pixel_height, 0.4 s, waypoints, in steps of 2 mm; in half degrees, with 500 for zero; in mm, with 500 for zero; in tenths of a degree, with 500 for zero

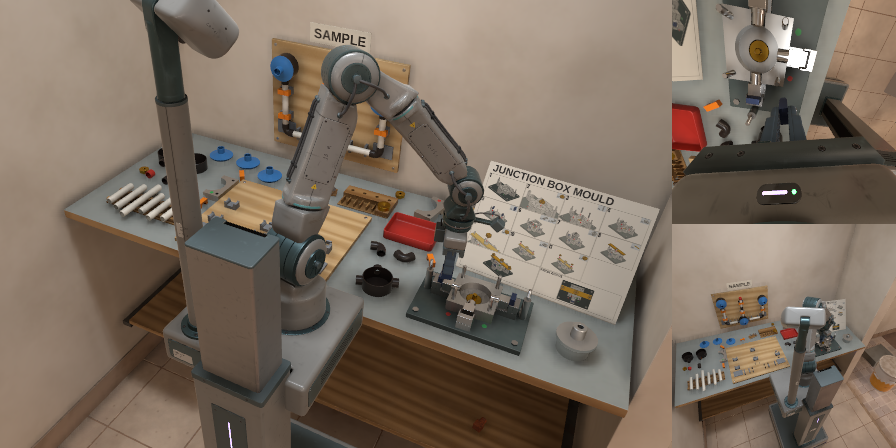R 298 868 1051, -1 100 0, -19 -1 -98, 11. Base. Camera 1868, 2 58 81, 100 -4 0

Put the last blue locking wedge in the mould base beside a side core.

R469295479500527499489 B500500500
